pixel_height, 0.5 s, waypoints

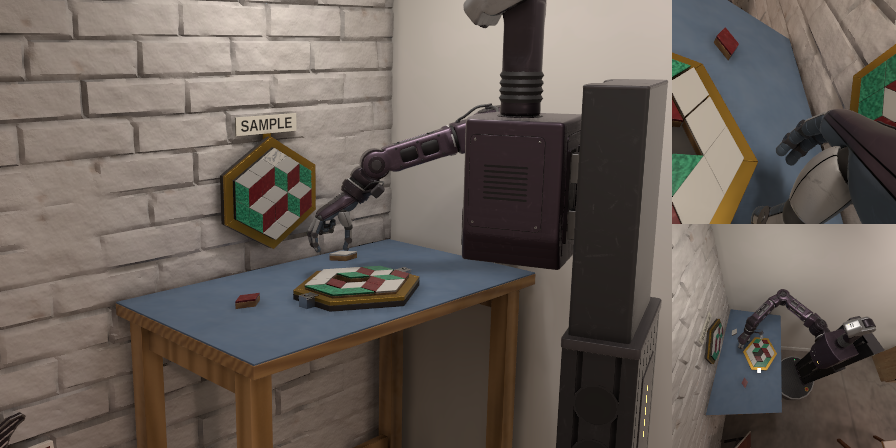R -10 422 1719, 0 100 0, -99 0 -13, 48, tips 13 9 104, 20 70 105, 5 70 106, -8 34 55, -18 33 50. Base. Camera 494, 0 21 98, 100 0 0

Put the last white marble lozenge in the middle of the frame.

R339235066501568500499t500500500i500500500m500501500r500500500l500500500 B500500500
